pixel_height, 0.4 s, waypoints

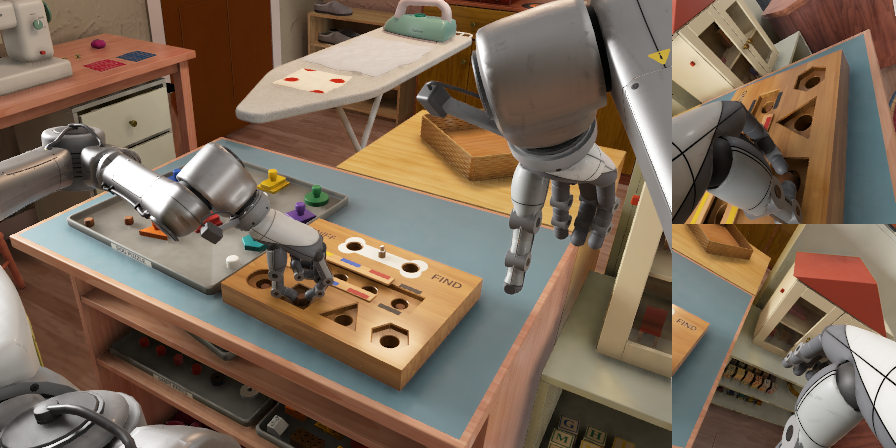R 203 320 501, 0 100 0, 71 0 70, 104, tips 9 -10 133, 25 112 135, 7 113 135, -11 113 131. L -49 571 759, 5 100 0, -100 5 1, 1, tips 18 -39 122, 18 -65 124, 7 -47 74, -11 -45 66. Camera 611, 0 50 87, 100 -1 0

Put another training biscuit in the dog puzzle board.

R540251291500500500500 L299293046500500500501t500501500i500499500m500500501r500500500
